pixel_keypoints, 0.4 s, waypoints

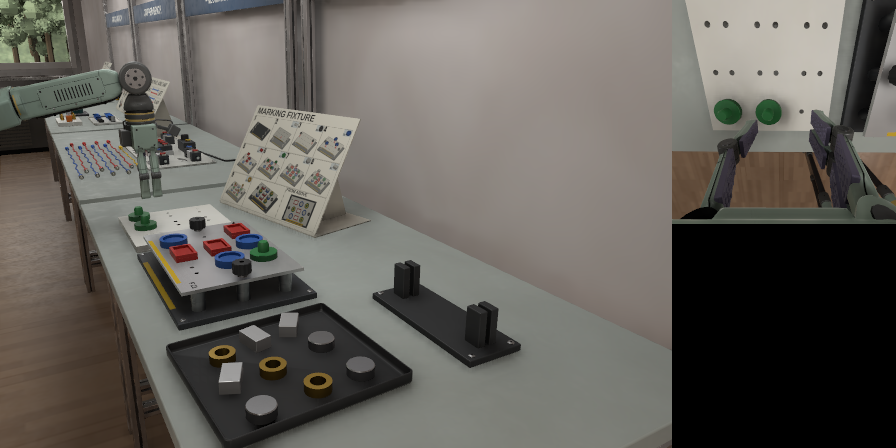R -436 -86 1304, 1 95 31, 48 27 -83, 66. Base. Camera 1305, 0 -95 -31

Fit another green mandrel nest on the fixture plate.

R302386525304455523310468525 B500500500
